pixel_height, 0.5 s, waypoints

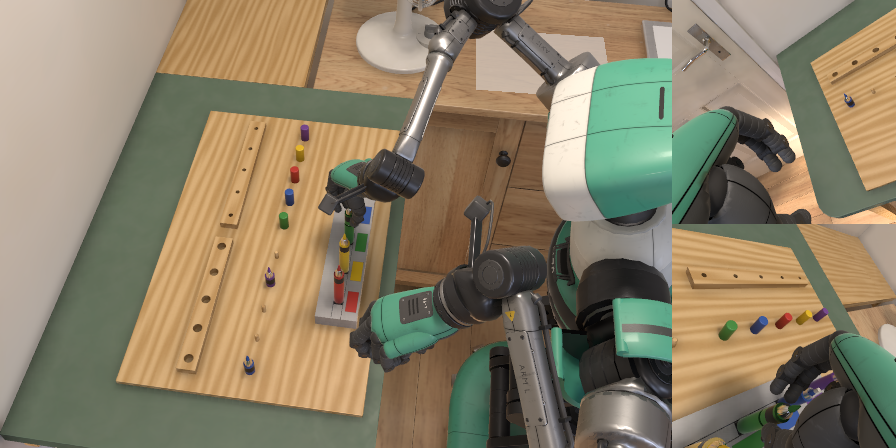R 18 1004 780, 0 100 0, -50 0 87, 25, tips 15 27 124, 23 66 125, 6 67 125, -10 40 66, -21 39 59. L 75 841 443, 1 100 1, 100 -1 -1, 42, tips 15 -18 124, 23 -75 125, 6 -75 125, -10 -40 66, -21 -39 59. Base. Camera 1121, 0 80 60, 100 0 0

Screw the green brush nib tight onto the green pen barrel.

R348212116500375500501t500500500i500500500m500500500r500500499l500500500 Lt500501500i500500500m500500500r500500500l500500500 B500500500
